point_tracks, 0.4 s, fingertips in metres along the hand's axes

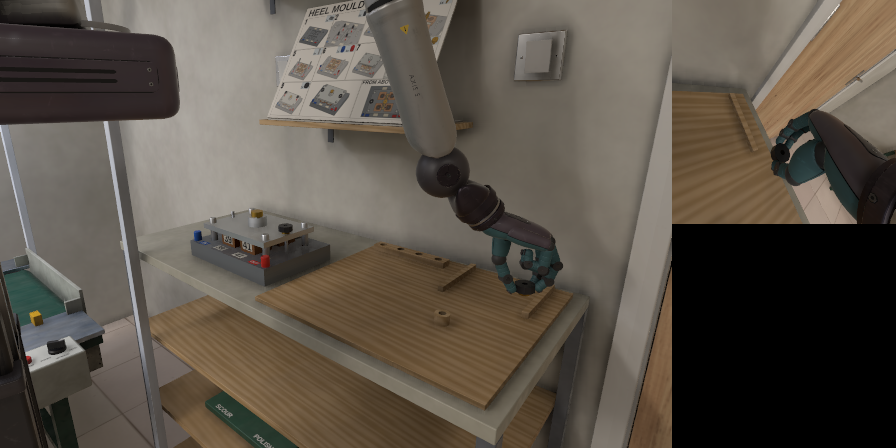R 304 95 689, 18 94 29, 98 -16 -8, 24, tips 14 25 124, 24 64 125, 6 64 125, -10 42 56, -22 42 51. Base. Camera 380, -1 -96 -29
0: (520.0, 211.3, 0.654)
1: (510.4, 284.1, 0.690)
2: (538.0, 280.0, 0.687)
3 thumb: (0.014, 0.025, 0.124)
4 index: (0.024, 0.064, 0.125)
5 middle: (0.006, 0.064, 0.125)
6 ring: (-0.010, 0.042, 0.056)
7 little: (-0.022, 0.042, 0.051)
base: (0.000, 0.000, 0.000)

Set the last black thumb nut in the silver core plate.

0: (522.9, 186.5, 0.643)
1: (517.7, 261.2, 0.678)
2: (536.3, 258.3, 0.676)
3 thumb: (0.017, 0.048, 0.118)
4 index: (0.022, 0.052, 0.121)
5 middle: (0.005, 0.055, 0.121)
6 ring: (-0.010, 0.042, 0.057)
